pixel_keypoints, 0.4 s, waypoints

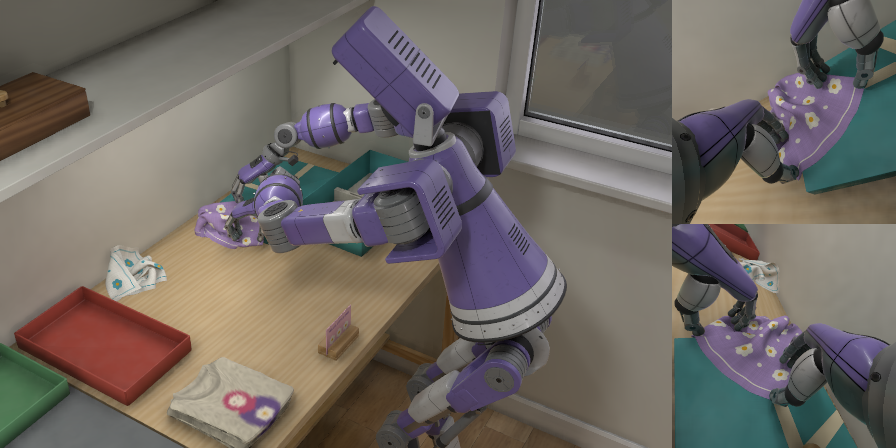R -235 -63 2313, -3 84 54, -97 10 -22, 44, tips 14 17 124, 21 76 125, 4 77 125, -12 77 121. L -236 30 2216, -3 83 56, 95 21 -25, 46, tips 15 -16 124, 21 -77 125, 4 -78 125, -12 -77 121. Base. Camera 1281, 0 -83 -55

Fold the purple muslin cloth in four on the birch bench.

R416415503430469503405472502t500500500i500500500m500500500r500500500 L412466504423525504404518503t500500500i500501500m500500500r500500500 B500500500
